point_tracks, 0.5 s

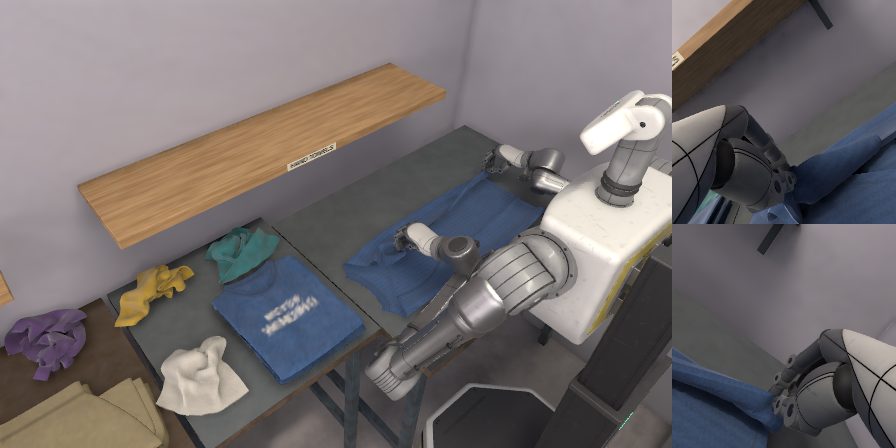R 533 -189 1813, -30 41 86, -56 -81 19, 0, tips 19 52 131, 28 63 136, 6 61 135, -11 57 131. L 204 63 1494, -31 40 86, 56 81 -18, 0, tips 19 -53 130, 18 -66 136, 6 -60 134, -11 -57 131. Base. Camera 1139, 0 -74 -67
0: (508.2, 150.5, 1.709)
1: (489.7, 171.0, 1.811)
2: (486.2, 166.5, 1.815)
3: (0.019, 0.052, 0.131)
4: (0.028, 0.063, 0.136)
5: (0.006, 0.061, 0.135)
6: (-0.011, 0.057, 0.131)
10: (425.1, 228.5, 1.391)
11: (408.0, 247.6, 1.493)
12: (404.0, 241.9, 1.496)
13: (0.019, -0.053, 0.130)
14: (0.018, -0.066, 0.136)
15: (0.006, -0.060, 0.134)
16: (-0.011, -0.057, 0.131)
base: (0.000, 0.000, 0.000)

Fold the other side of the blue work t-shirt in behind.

0: (513.0, 160.7, 1.713)
1: (492.7, 178.8, 1.816)
2: (489.4, 174.1, 1.819)
3: (0.022, 0.078, 0.116)
4: (0.022, 0.041, 0.126)
5: (0.006, 0.051, 0.130)
10: (432.9, 246.7, 1.400)
11: (415.1, 264.1, 1.503)
12: (411.1, 258.4, 1.506)
13: (0.021, -0.077, 0.117)
14: (0.021, -0.041, 0.126)
15: (0.005, -0.052, 0.130)
